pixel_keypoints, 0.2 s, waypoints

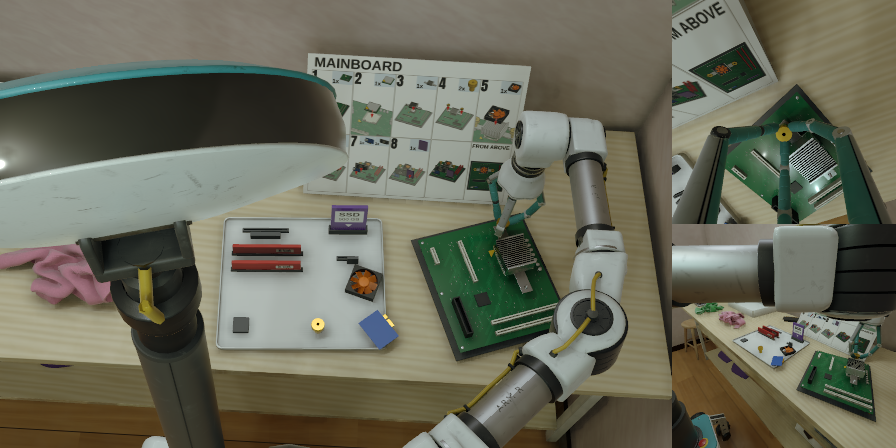R 328 -4 1618, -3 49 87, 55 74 -39, 17, tips 0 -15 198, 14 6 199, -13 9 199. Base. Camera 1472, 3 -48 -88

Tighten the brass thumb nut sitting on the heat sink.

R679447499662481501668509497t500522491i468489486m530481485 B500500500
